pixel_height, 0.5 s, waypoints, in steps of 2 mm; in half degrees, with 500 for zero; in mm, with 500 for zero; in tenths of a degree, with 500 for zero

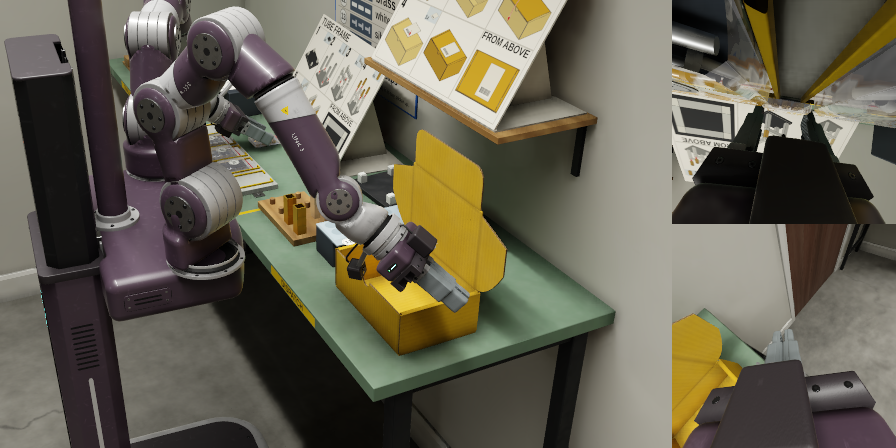R 177 693 1042, 76 60 -24, -30 0 -95, 4. L -178 828 1980, 76 57 29, -36 0 93, 54. Base. Camera 1658, 0 48 88, 100 0 0

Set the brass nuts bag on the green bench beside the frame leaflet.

R455298483500500500503 L262137410500500500515 B500500500
